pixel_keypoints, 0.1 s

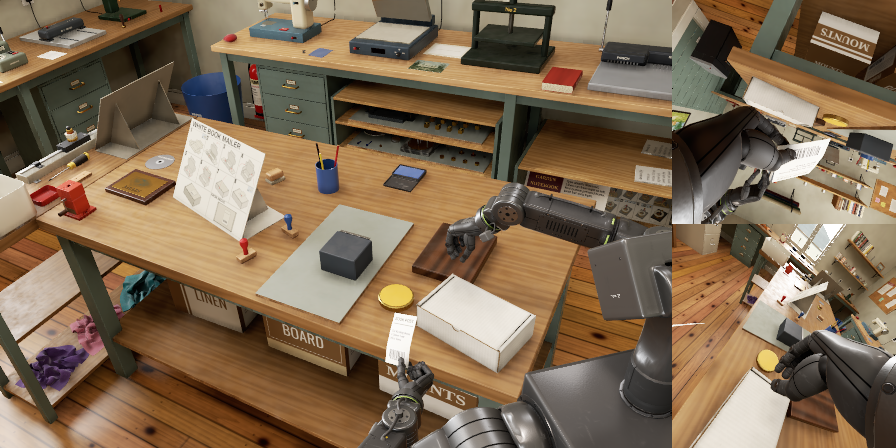R 283 74 1371, -1 84 55, -74 -38 56, 9, tips 12 29 104, 18 50 105, 4 50 105, -10 51 102, -23 52 92. L 149 301 1305, -28 -66 70, -84 -18 -50, 0, tips 15 -36 104, 15 -43 105, 5 -38 52, -9 -36 47, -19 -35 43. Base. Camera 1155, -7 -81 -58

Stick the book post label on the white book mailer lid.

R642485511639551514630546510t500500500i500500500m500500500r500501500l500500500 L604750520586684529593688527t507480491i503517492m500500500r500500500l500500500 B500500500
